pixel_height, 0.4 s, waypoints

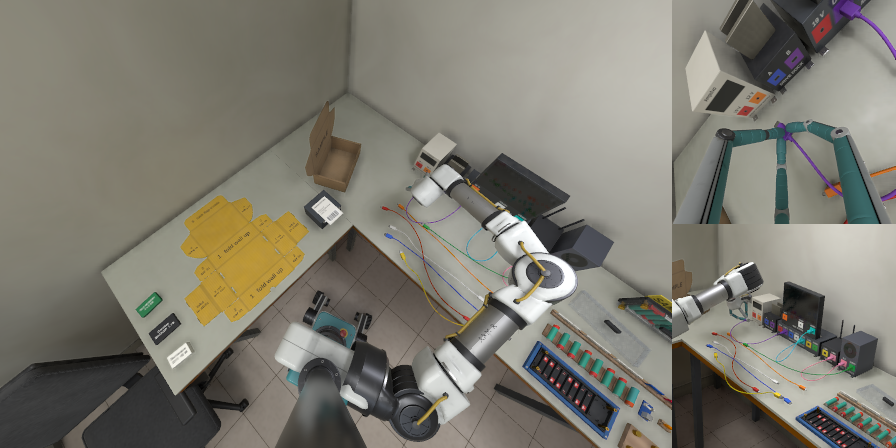R 367 860 525, 28 78 56, -33 63 -71, 6, tips 0 -5 196, 12 3 198, -11 2 198. Base. Camera 929, 0 93 37, 100 0 0

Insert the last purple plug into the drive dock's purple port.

R432191054509533495494t500501500i486497495m514498495 B500500500
